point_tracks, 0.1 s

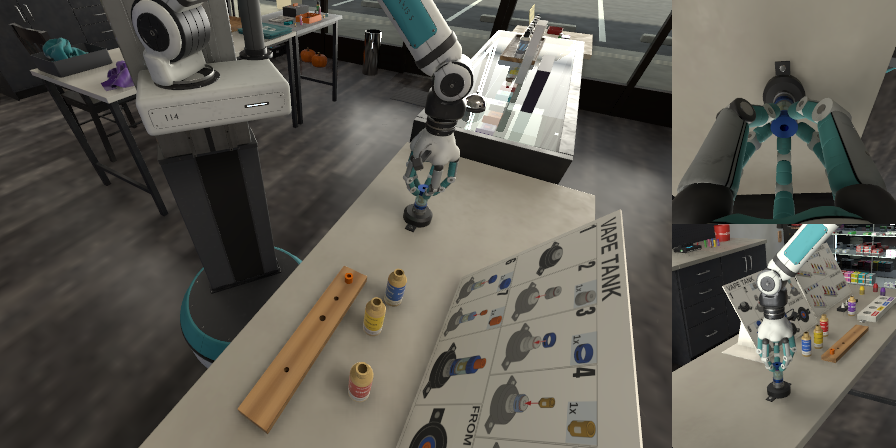R 211 -86 761, -1 73 69, -4 -69 72, 27, tips 0 -21 148, 21 -7 147, 13 17 147, -13 18 147, -20 -7 148. Camera 1434, 1 -73 -69
0: (435.3, 141.4, 0.679)
1: (426.2, 193.0, 0.744)
2: (421.4, 181.0, 0.778)
3: (0.000, -0.021, 0.148)
4: (0.021, -0.007, 0.147)
5: (0.013, 0.017, 0.147)
6: (-0.013, 0.018, 0.147)
7: (-0.020, -0.007, 0.148)

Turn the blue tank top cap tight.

0: (435.3, 141.7, 0.680)
1: (425.0, 191.2, 0.751)
2: (422.6, 183.0, 0.774)
3: (0.000, -0.016, 0.145)
4: (0.016, -0.005, 0.144)
5: (0.011, 0.014, 0.144)
6: (-0.010, 0.014, 0.144)
7: (-0.015, -0.005, 0.145)
